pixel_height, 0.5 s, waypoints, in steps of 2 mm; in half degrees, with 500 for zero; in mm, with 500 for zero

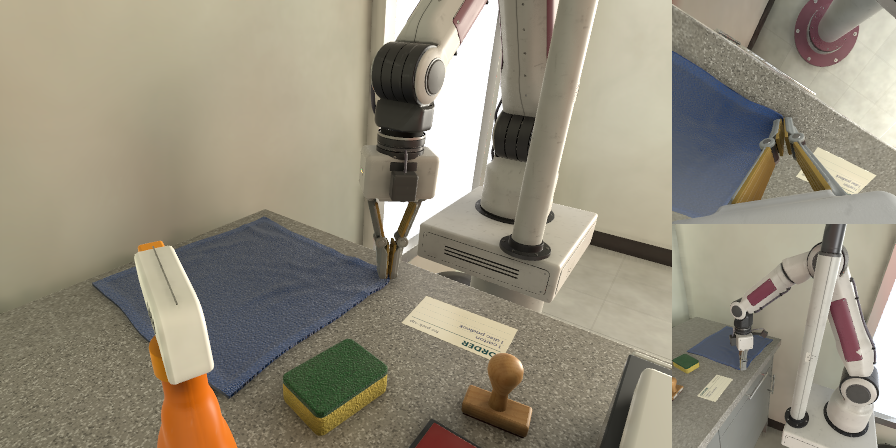R 82 338 574, -3 100 0, 100 3 7, 3. Camera 1269, 0 42 91, 100 -1 0

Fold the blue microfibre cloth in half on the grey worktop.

R385257472500500500502
